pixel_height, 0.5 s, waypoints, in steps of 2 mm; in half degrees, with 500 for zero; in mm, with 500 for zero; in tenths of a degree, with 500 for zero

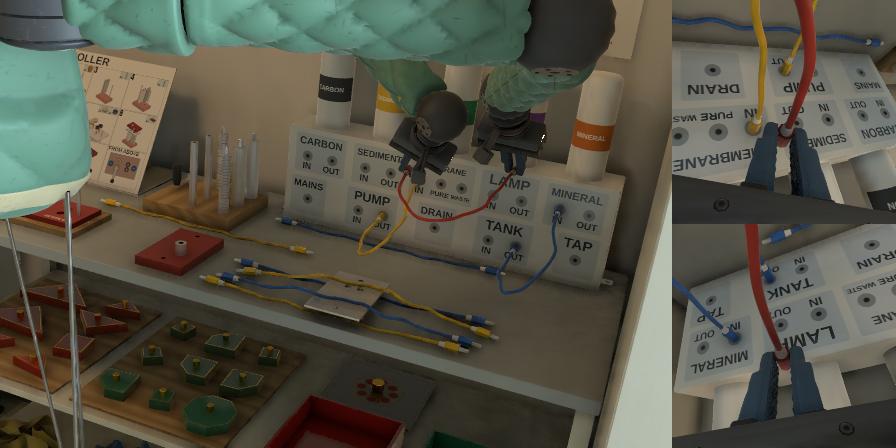R 374 457 1518, 30 77 56, -88 0 48, 13. L 188 499 1583, -12 69 71, -90 -38 21, 13. Base. Camera 1535, 3 37 93, 100 -9 0

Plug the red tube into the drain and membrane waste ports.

R526169535500487499488 L436196491498515503487 B500500500
